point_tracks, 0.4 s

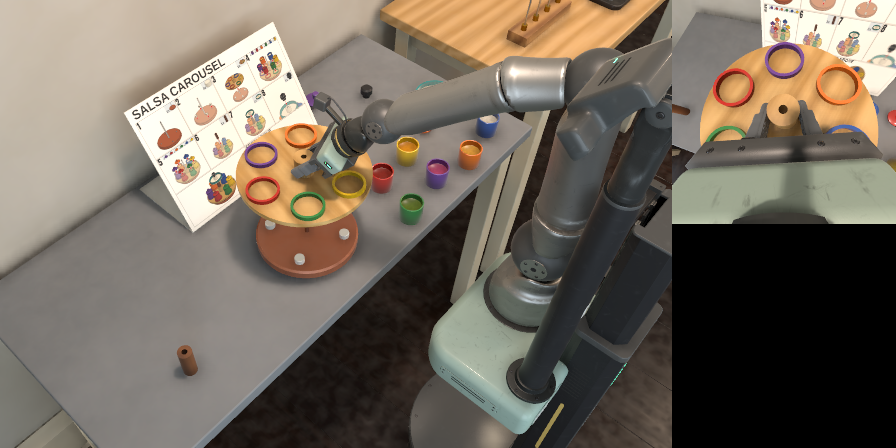R -64 -118 1339, -66 26 71, 35 -72 59, 39. Base. Camera 1203, 0 -63 -78
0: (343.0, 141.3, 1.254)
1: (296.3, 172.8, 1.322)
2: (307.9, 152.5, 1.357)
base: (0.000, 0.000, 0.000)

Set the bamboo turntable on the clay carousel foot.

0: (342.7, 147.6, 1.266)
1: (297.7, 176.0, 1.337)
2: (306.7, 159.9, 1.365)
